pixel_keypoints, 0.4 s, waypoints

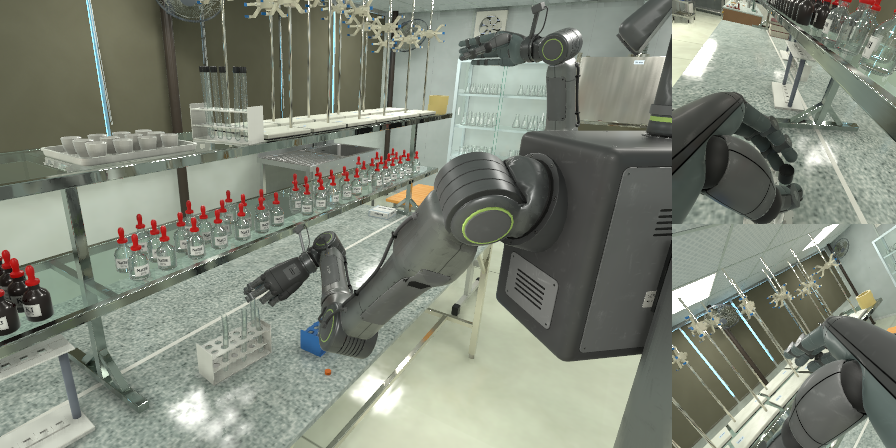R 355 -477 1168, -93 11 34, 23 -54 81, 114, tips 18 -13 147, 25 124 148, 5 125 149, -15 125 145, -33 123 122. L -230 191 1202, -68 51 52, 48 -23 85, 24, tips 18 -35 148, 28 -76 149, 7 -77 150, -12 -48 79, -25 -47 71. Camera 793, 2 -94 -33

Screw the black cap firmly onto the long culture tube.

R673224499627249499626234499 L445569502424593503413604496t500500500i500500500r500500500l500500500
